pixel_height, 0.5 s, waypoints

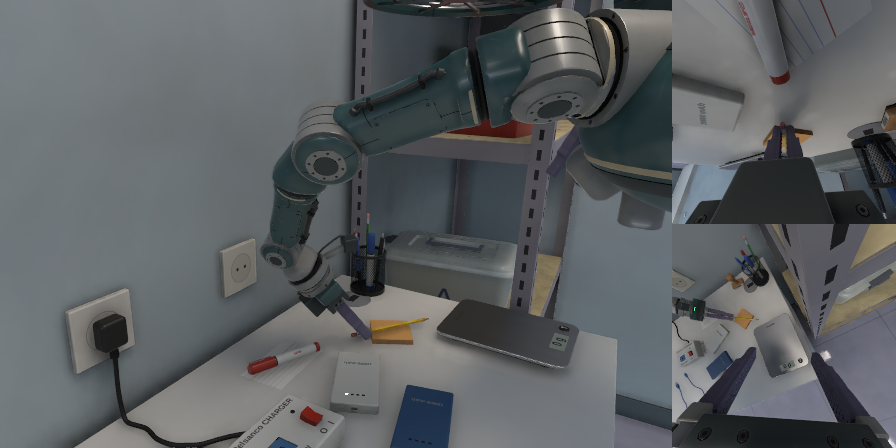R 410 141 821, -40 90 14, 84 30 46, 80. L 54 412 756, 57 77 28, -44 0 90, 6. Camera 434, 0 28 96, 100 -2 0

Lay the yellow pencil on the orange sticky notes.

R569174293 L361331019500500500516
